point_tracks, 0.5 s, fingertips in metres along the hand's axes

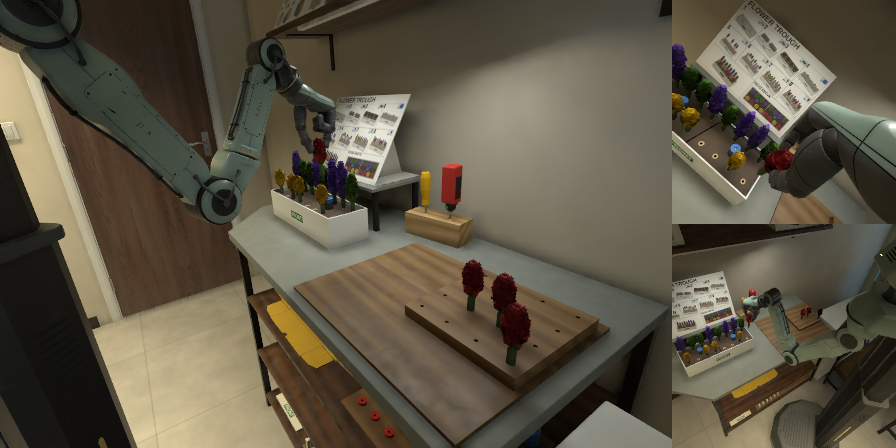R -48 -219 976, 14 90 40, 74 -36 57, 21, tips 20 28 148, 20 82 150, 8 53 77, -13 51 68. Base. Camera 446, -8 -93 -35
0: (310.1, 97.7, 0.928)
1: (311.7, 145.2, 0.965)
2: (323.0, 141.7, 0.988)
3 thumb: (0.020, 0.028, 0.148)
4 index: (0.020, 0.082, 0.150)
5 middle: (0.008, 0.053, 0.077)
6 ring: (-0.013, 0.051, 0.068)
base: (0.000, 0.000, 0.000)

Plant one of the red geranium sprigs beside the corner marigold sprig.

0: (291.1, 88.9, 1.042)
1: (293.6, 131.2, 1.083)
2: (300.4, 129.6, 1.098)
3 thumb: (0.021, 0.042, 0.146)
4 index: (0.022, 0.070, 0.147)
